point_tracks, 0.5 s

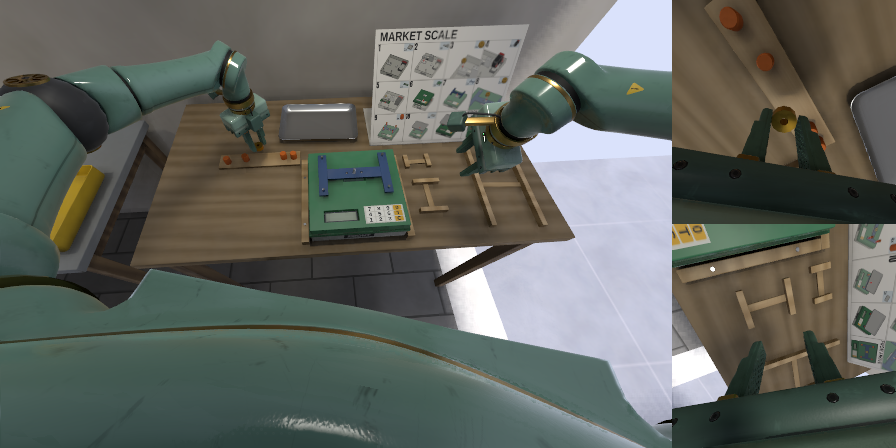R 285 -140 493, 3 12 99, -8 -99 12, 44. L -231 -237 659, -1 43 90, 66 -68 33, 27. Base. Camera 568, 0 -45 -90
0: (503.2, 130.8, 0.374)
1: (466.4, 173.4, 0.490)
2: (462.0, 145.7, 0.497)
10: (241.5, 105.7, 0.551)
11: (262.6, 138.1, 0.667)
12: (250.2, 147.1, 0.651)
base: (0.000, 0.000, 0.000)

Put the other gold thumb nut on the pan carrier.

0: (503.3, 130.9, 0.374)
1: (466.5, 173.5, 0.490)
2: (462.1, 145.8, 0.497)
10: (273.2, 95.5, 0.489)
11: (288.2, 133.6, 0.605)
12: (280.0, 142.6, 0.590)
